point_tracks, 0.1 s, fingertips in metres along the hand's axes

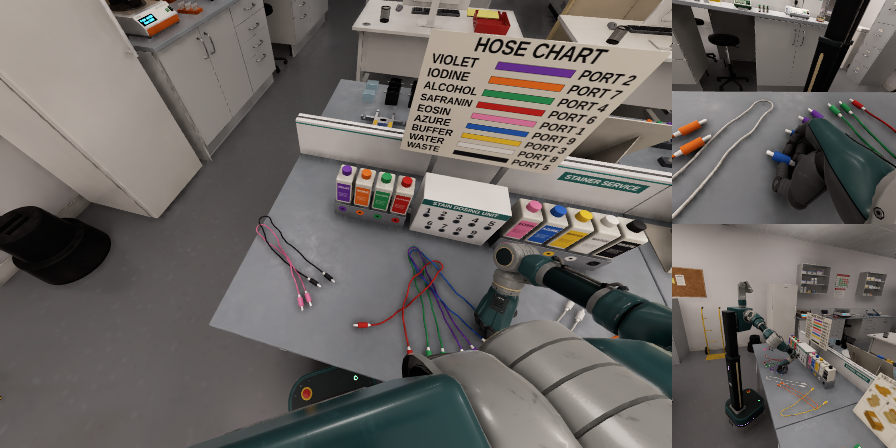R 437 295 640, 34 75 57, -70 60 -39, 3, tips 18 33 106, 18 59 107, 6 44 74, -10 40 66, -21 39 59. Base. Head -15 56. Camera 1513, 0 -56 -83
0: (501.6, 309.1, 0.572)
1: (501.1, 330.4, 0.645)
2: (497.3, 337.2, 0.636)
3 thumb: (0.018, 0.033, 0.106)
4 index: (0.018, 0.059, 0.107)
5 middle: (0.006, 0.044, 0.074)
6 ring: (-0.010, 0.040, 0.066)
7 little: (-0.021, 0.039, 0.059)
base: (0.000, 0.000, 0.000)
head: (-0.262, 0.978)

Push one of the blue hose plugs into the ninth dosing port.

0: (501.3, 309.4, 0.574)
1: (500.6, 331.1, 0.646)
2: (497.3, 337.0, 0.638)
3 thumb: (0.020, 0.048, 0.098)
4 index: (0.021, 0.044, 0.099)
5 middle: (0.006, 0.044, 0.071)
6 ring: (-0.010, 0.040, 0.063)
7 little: (-0.021, 0.039, 0.057)
